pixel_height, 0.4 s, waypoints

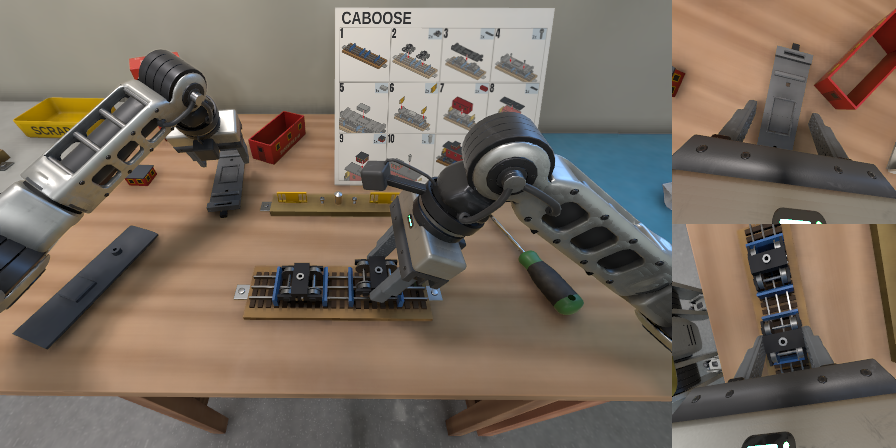R 58 335 210, -42 91 0, 1 0 100, 50. L -226 339 484, -7 89 46, 99 0 15, 74. Base. Head 0 48. Camera 387, 0 74 67, 100 0 0

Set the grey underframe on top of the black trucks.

R376278040500500500498 L226168022500500500497 B500500500
